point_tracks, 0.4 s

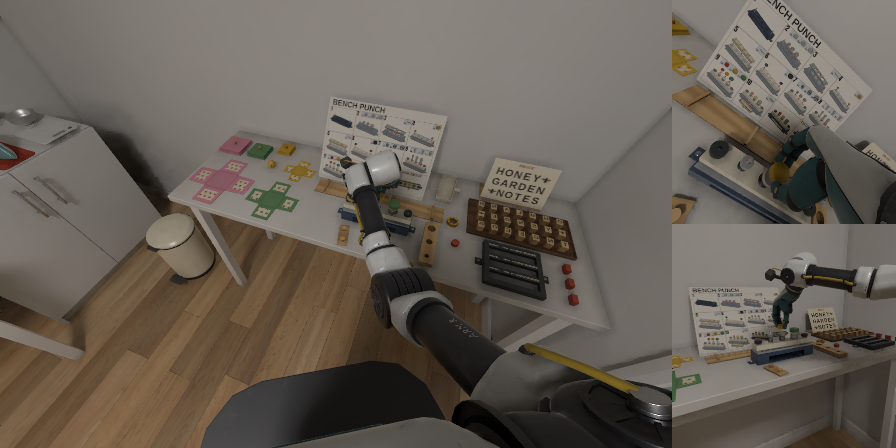R 138 -96 845, 1 61 79, 34 -74 57, 23, tips 14 26 124, 24 63 125, 6 64 125, -10 43 56, -22 42 51. Base. Camera 1517, 0 -64 -77
0: (382.9, 163.2, 0.750)
1: (376.3, 197.5, 0.832)
2: (379.6, 188.4, 0.857)
3: (0.014, 0.026, 0.124)
4: (0.024, 0.063, 0.125)
5: (0.006, 0.064, 0.125)
6: (-0.010, 0.043, 0.056)
7: (-0.022, 0.042, 0.051)
base: (0.000, 0.000, 0.000)

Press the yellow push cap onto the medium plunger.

0: (382.7, 164.3, 0.752)
1: (376.7, 196.8, 0.839)
2: (378.9, 190.8, 0.855)
3: (0.016, 0.046, 0.118)
4: (0.022, 0.054, 0.122)
5: (0.005, 0.054, 0.121)
6: (-0.011, 0.042, 0.056)
7: (-0.021, 0.041, 0.051)
